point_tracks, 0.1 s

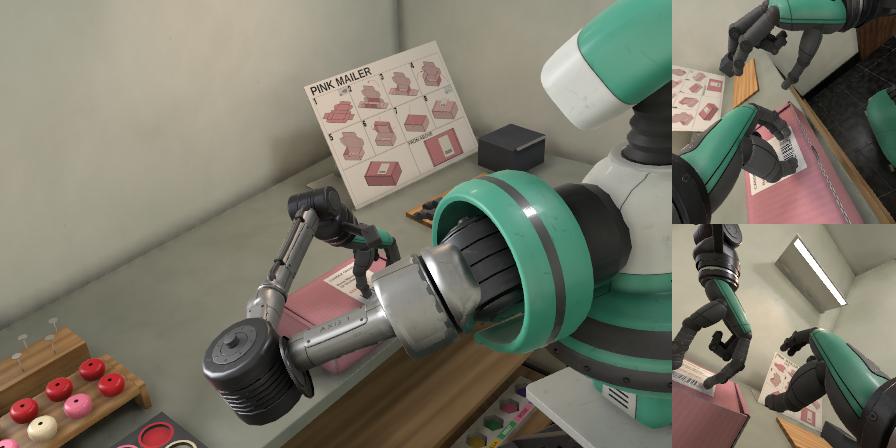R 164 24 1246, -55 1 84, -32 -93 -19, 72, tips 15 3 124, 24 90 126, 7 90 125, -10 40 66, -22 39 59. L 71 103 1242, 9 86 50, -72 40 -57, 35, tips 15 -22 124, 24 -71 125, 7 -73 127, -10 -40 66, -21 -39 60. Base. Camera 808, -9 -86 -50
0: (480.7, 237.0, 1.145)
1: (438.4, 261.4, 1.255)
2: (422.6, 211.7, 1.237)
3: (0.015, 0.003, 0.124)
4: (0.024, 0.090, 0.126)
5: (0.007, 0.090, 0.125)
6: (-0.010, 0.040, 0.066)
7: (-0.022, 0.039, 0.059)
10: (371.7, 222.7, 1.182)
11: (365.1, 290.7, 1.226)
12: (387.4, 276.2, 1.257)
13: (0.015, -0.022, 0.124)
14: (0.024, -0.071, 0.125)
15: (0.007, -0.073, 0.127)
16: (-0.010, -0.040, 0.066)
17: (-0.021, -0.039, 0.060)
base: (0.000, 0.000, 0.000)

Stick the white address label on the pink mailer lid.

0: (480.6, 236.9, 1.145)
1: (438.4, 261.3, 1.255)
2: (422.6, 211.7, 1.237)
5: (0.007, 0.091, 0.125)
7: (-0.021, 0.039, 0.059)
10: (367.7, 210.5, 1.162)
11: (358.7, 282.1, 1.202)
12: (386.7, 263.6, 1.241)
13: (0.015, -0.013, 0.124)
14: (0.024, -0.080, 0.125)
15: (0.007, -0.082, 0.126)
